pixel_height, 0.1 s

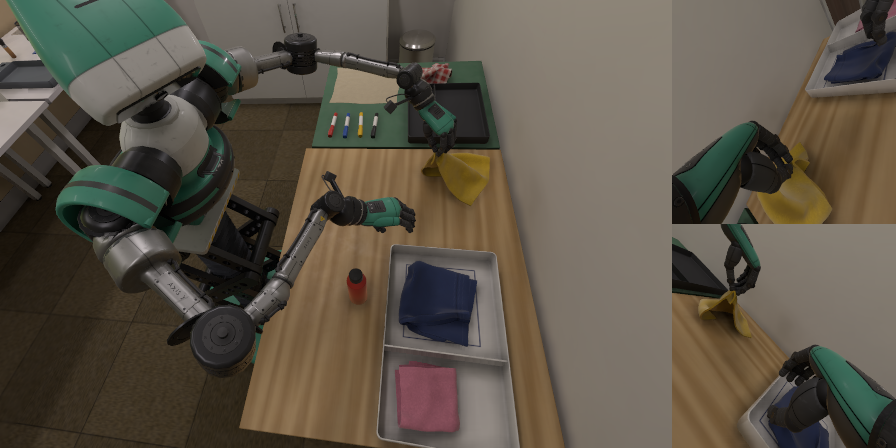R 74 719 486, 30 95 7, 93 -30 22, 45, tips 15 17 125, 21 76 125, 4 76 126, -12 77 122, -27 79 109. L 222 712 734, 11 99 -3, -67 10 73, 0, tips 15 -43 123, 21 -58 125, 4 -56 125, -13 -51 121, -28 -53 109. Base. Camera 876, -8 82 57, 99 10 0

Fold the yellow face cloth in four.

R391224156501499499501t500500500i500500500m500500500r500500500l500500500 L433144190497498500501t502491497i499509497m500503499r500500500l500500500 B500500500
